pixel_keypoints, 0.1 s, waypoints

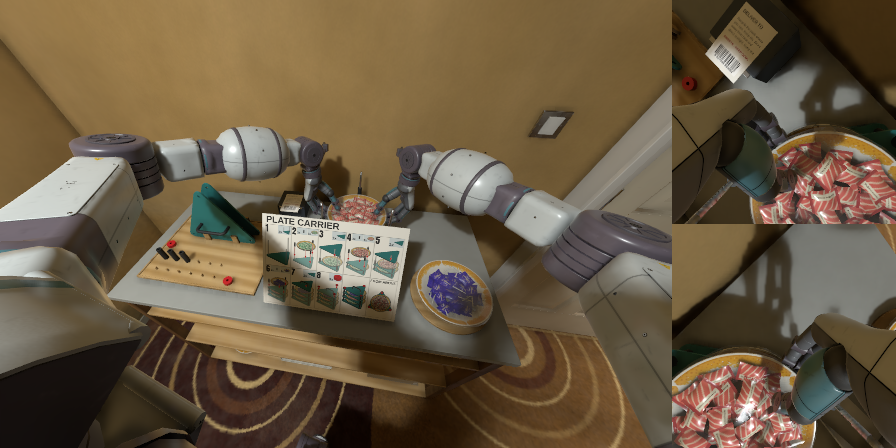R 173 -38 856, -70 53 47, 71 48 51, 25, tips 21 39 152, 30 85 155, 6 83 155. L -13 -58 878, 67 66 33, 67 -35 -66, 25, tips 22 -37 152, 30 -83 155, 6 -81 155. Base. Head 22 46. Camera 708, 0 -70 -72

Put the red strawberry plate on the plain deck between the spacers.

R571456500539478496548490505t500488501i500507500m500507500 L474444500500472496491481505t500509501i500494500m500492500 B500499500 E498500
